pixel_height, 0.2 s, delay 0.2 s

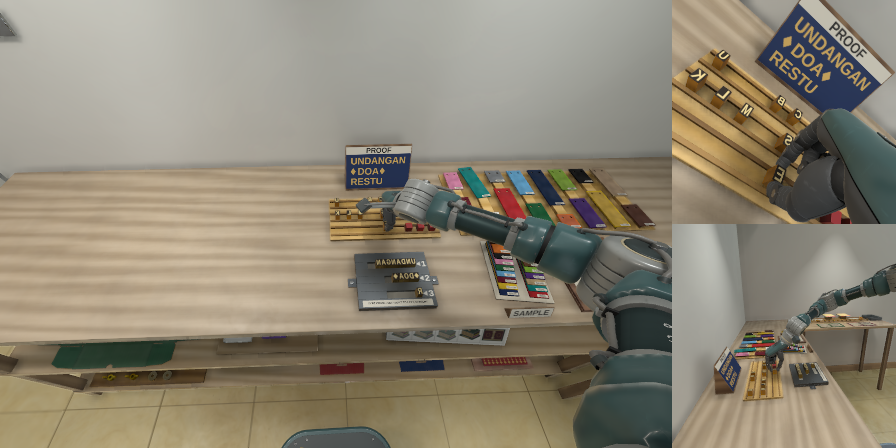R 137 609 489, 0 100 0, -5 0 100, 5, tips 15 32 124, 15 61 125, 6 44 72, -10 40 63, -21 39 57. Base. Camera 651, 0 78 62, 100 0 0

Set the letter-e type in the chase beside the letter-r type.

R390224063503500500495t501510497i501489497m500500496r500500497l500500497 B500500500
